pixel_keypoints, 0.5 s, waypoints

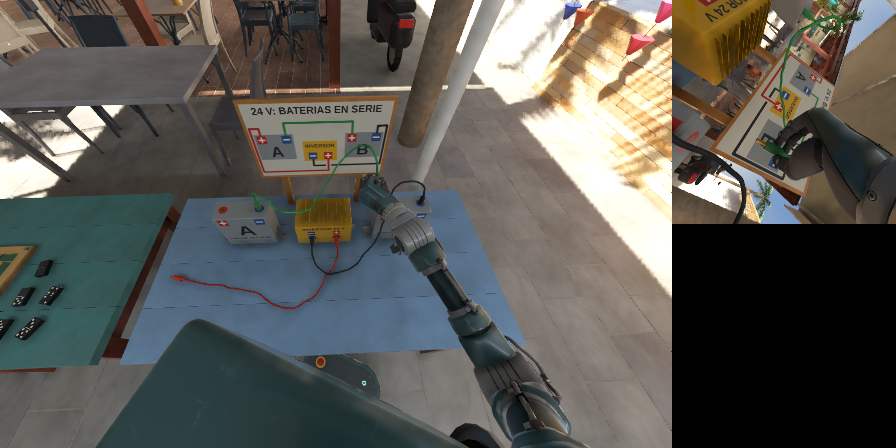R 117 -129 658, 22 -76 61, -98 -18 12, 9, tips 15 32 124, 24 57 125, 5 54 126, -10 42 56, -22 42 51. Base. Head 22 57. Camera 1522, 0 -55 -84

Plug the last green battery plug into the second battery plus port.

R535477507543434507537433506t502520493i498491497m500489495r500500500l500500500 B500500500
